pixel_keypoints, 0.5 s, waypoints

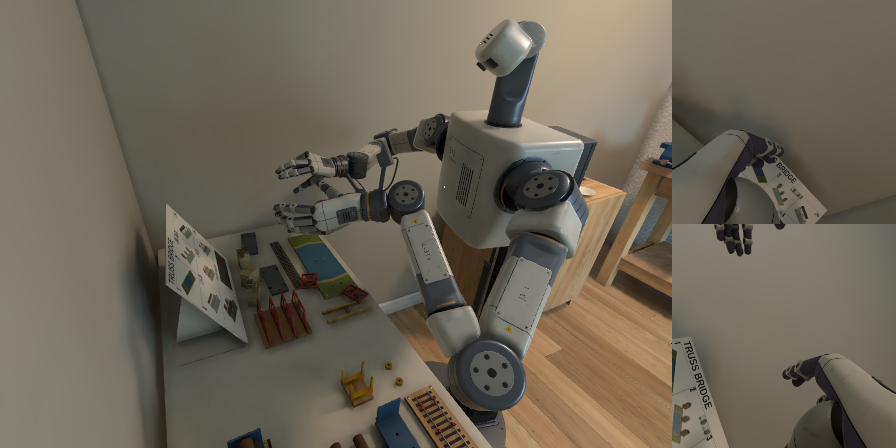R -133 -119 1012, -90 42 11, -25 -30 -92, 96, tips 15 -12 123, 24 105 124, 6 106 125, -10 40 66, -21 39 60. L -75 -58 747, -71 -32 63, 68 -53 50, 96, tips 15 12 123, 21 -106 124, 4 -106 125, -13 -107 122, -28 -104 102. Base. Camera 778, 1 -86 -51

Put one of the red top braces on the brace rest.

R495445494487506488456486523t500500500i499500500r500500500l500501500 L504483500 B500500500
